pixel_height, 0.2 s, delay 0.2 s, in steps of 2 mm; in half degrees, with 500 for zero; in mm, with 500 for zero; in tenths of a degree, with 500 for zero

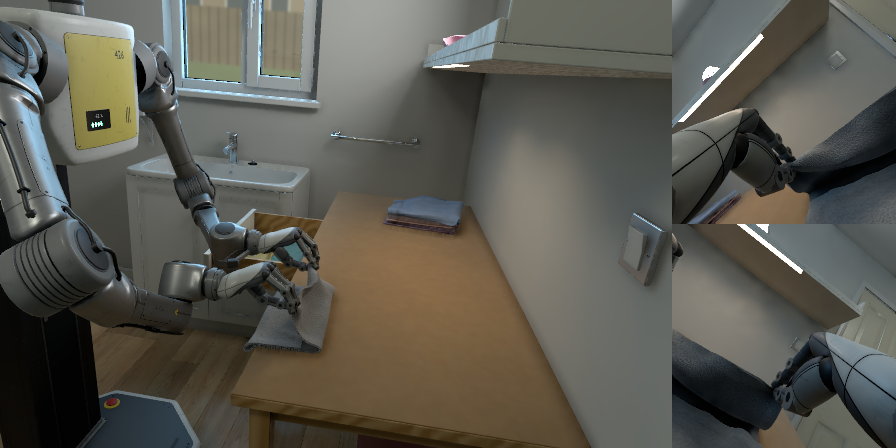R -50 466 821, 81 58 -8, 57 -82 -6, 0, tips 17 42 132, 25 51 135, 4 49 135, -12 51 131. L -18 479 1048, 79 62 -2, -62 79 1, 0, tips 16 -36 133, 25 -51 135, 3 -49 134, -12 -51 131. Base. Camera 1363, 3 33 94, 100 -8 0

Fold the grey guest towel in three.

R278308440499500493500t503527487i495483492m502492495r500501500 L303268435500499494500t503471487i495517492m502508496r500499500 B500500500
